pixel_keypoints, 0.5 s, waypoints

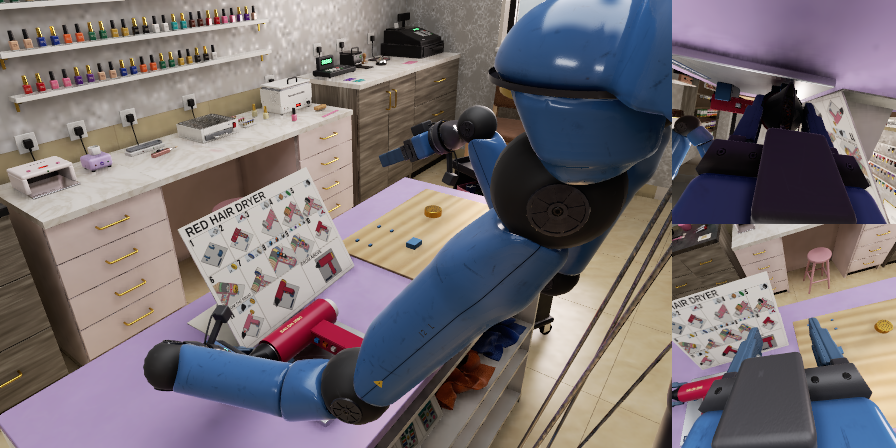R 139 -158 1135, -61 16 77, 70 -35 62, 68. L -145 269 962, 54 21 82, -78 -25 58, 55. Base. Camera 730, -4 -89 -46

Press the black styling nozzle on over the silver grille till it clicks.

R599374500 L381707499411690503441718496 B500500499
